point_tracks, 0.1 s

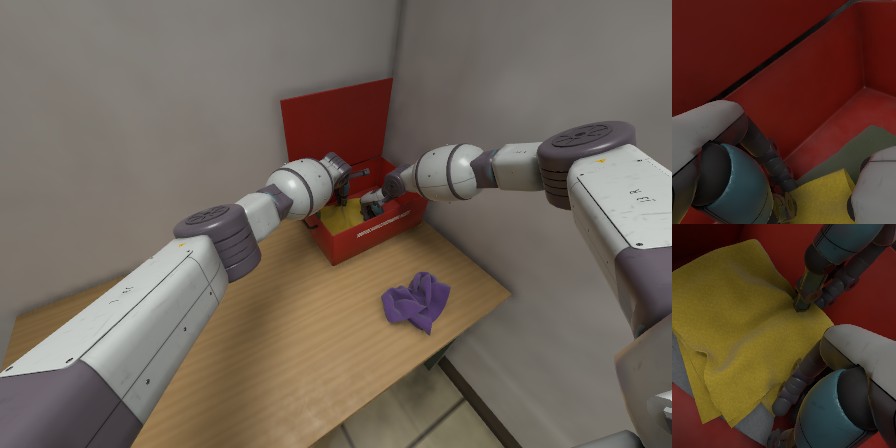R 148 -10 1024, 15 76 64, -64 -42 64, 15, tips 22 40 153, 30 75 154, 6 76 155. L 29 -91 1032, 16 71 69, 19 66 -73, 0, tips 22 -52 152, 31 -68 154, 6 -64 153. Base. Head -12 45. Camera 1546, 0 -71 -71
0: (370.7, 195.5, 0.948)
1: (375.7, 222.4, 1.013)
2: (369.2, 218.7, 1.036)
3: (0.022, 0.040, 0.153)
4: (0.030, 0.075, 0.154)
5: (0.006, 0.076, 0.155)
10: (337.7, 175.1, 0.950)
11: (342.8, 201.7, 1.025)
12: (341.8, 198.7, 1.040)
13: (0.022, -0.052, 0.152)
14: (0.031, -0.068, 0.154)
15: (0.006, -0.064, 0.153)
base: (0.000, 0.000, 0.000)
head: (-0.211, 0.786)

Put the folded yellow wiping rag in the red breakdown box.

0: (370.7, 196.0, 0.949)
1: (375.9, 222.9, 1.014)
2: (369.3, 219.1, 1.037)
4: (0.030, 0.077, 0.155)
10: (337.6, 174.4, 0.952)
11: (343.5, 200.8, 1.028)
12: (342.4, 197.8, 1.042)
13: (0.024, -0.077, 0.141)
14: (0.029, -0.050, 0.146)
15: (0.006, -0.060, 0.150)
